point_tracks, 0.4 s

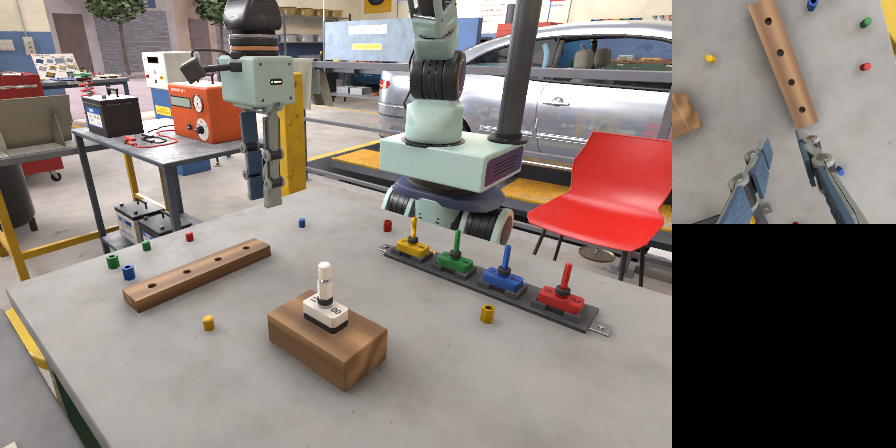R -107 -53 621, 0 92 38, -65 -29 70, 34. Base. Camera 1201, -1 -92 -39
0: (257.3, 103.5, 0.574)
1: (272.8, 191.7, 0.602)
2: (253.5, 183.2, 0.639)
base: (0.000, 0.000, 0.000)

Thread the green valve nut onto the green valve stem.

0: (187.2, 111.9, 0.576)
1: (203.6, 200.0, 0.601)
2: (189.8, 190.7, 0.640)
